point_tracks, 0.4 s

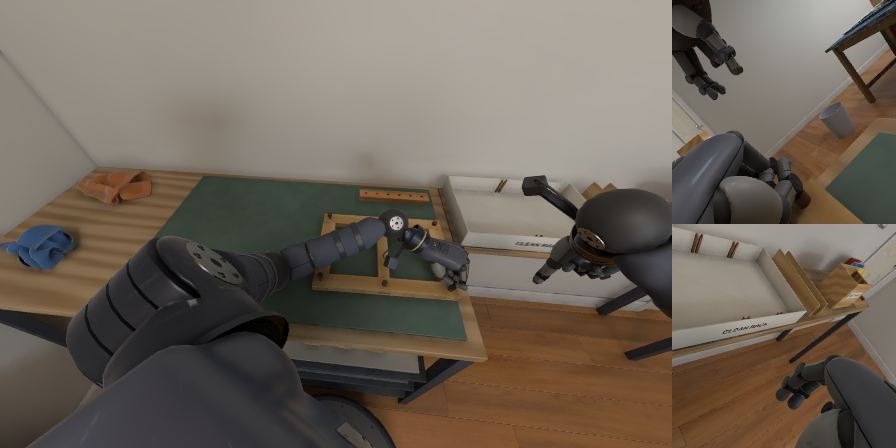R 410 88 452, 0 69 73, 90 -31 30, 57, tips 15 10 124, 24 82 125, 7 83 125, -10 41 66, -22 39 59. L 297 150 591, 44 76 48, -78 6 63, 0, tips 35 -70 98, 21 -43 63, 6 -40 64, -10 -38 58, -22 -37 54. Base. Camera 561, 0 -68 -73
0: (603.7, 226.5, 0.365)
1: (538.4, 277.0, 0.441)
2: (564.3, 261.9, 0.464)
3: (0.015, 0.010, 0.124)
4: (0.024, 0.082, 0.125)
5: (0.007, 0.083, 0.125)
6: (-0.010, 0.041, 0.066)
7: (-0.022, 0.039, 0.059)
10: (444.2, 249.3, 0.534)
11: (450.8, 283.3, 0.597)
12: (459.7, 284.1, 0.584)
13: (0.035, -0.070, 0.098)
14: (0.021, -0.043, 0.063)
15: (0.006, -0.040, 0.064)
16: (-0.010, -0.038, 0.058)
17: (-0.022, -0.037, 0.054)
base: (0.000, 0.000, 0.000)

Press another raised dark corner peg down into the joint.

0: (603.3, 225.9, 0.366)
1: (538.3, 276.4, 0.442)
2: (564.1, 261.4, 0.465)
4: (0.024, 0.083, 0.125)
5: (0.006, 0.082, 0.125)
7: (-0.021, 0.039, 0.058)
10: (432.7, 242.8, 0.514)
11: (440.9, 279.0, 0.577)
12: (449.8, 279.8, 0.564)
13: (0.035, -0.064, 0.102)
14: (0.020, -0.042, 0.063)
15: (0.006, -0.039, 0.064)
